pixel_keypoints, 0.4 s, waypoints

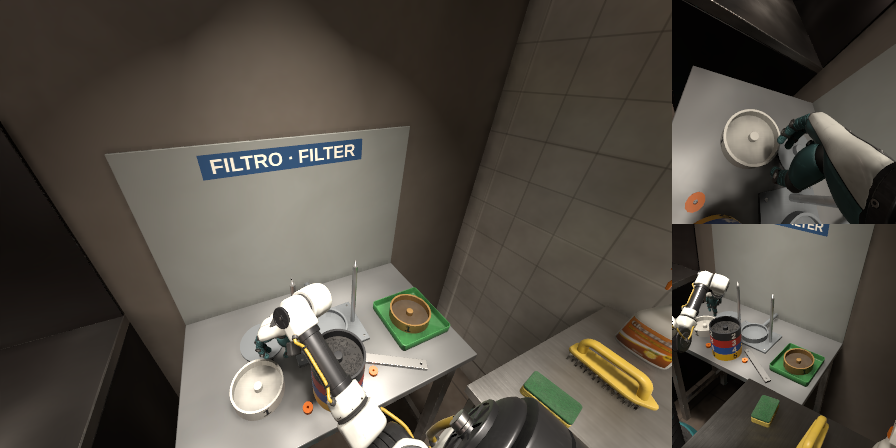R -159 345 678, 0 85 52, -99 -6 11, 36, tips 14 22 124, 24 73 125, 6 72 125, -10 40 66, -22 39 60. Base. Camera 790, 0 -85 -52

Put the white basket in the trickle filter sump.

R412692519432727527408733506t500500500m500500500r500500500l500500500 B500500500
